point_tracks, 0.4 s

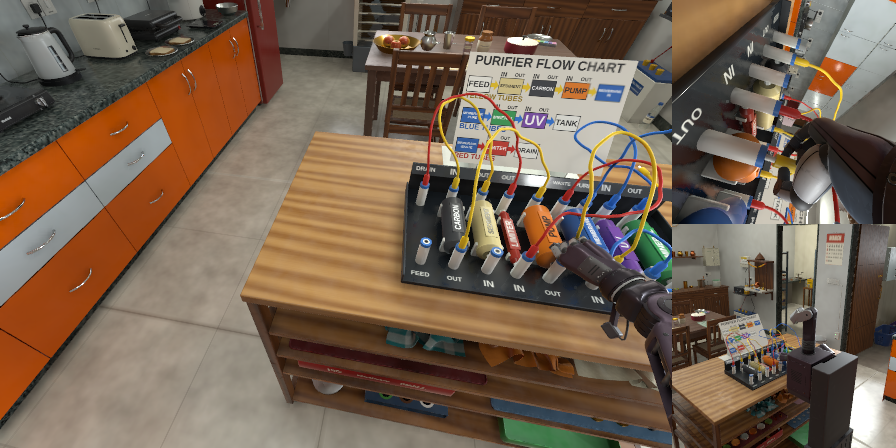R 489 53 651, 40 -31 86, -84 -50 21, 2, tips 11 29 90, 16 49 92, 5 38 53, -9 36 47, -18 35 43. Base. Head 10 46. Camera 607, 0 -70 -72
0: (584.4, 274.1, 0.548)
1: (573.0, 250.7, 0.649)
2: (562.7, 245.4, 0.653)
3: (0.011, 0.029, 0.090)
4: (0.016, 0.049, 0.092)
5: (0.005, 0.038, 0.053)
6: (-0.009, 0.036, 0.047)
7: (-0.018, 0.035, 0.043)
base: (0.000, 0.000, 0.000)
head: (0.179, 0.798)

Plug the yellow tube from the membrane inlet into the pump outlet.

0: (583.6, 279.3, 0.547)
1: (573.0, 253.0, 0.647)
2: (563.5, 248.1, 0.651)
3: (0.017, 0.049, 0.078)
4: (0.019, 0.028, 0.077)
6: (-0.009, 0.035, 0.047)
7: (-0.017, 0.035, 0.042)
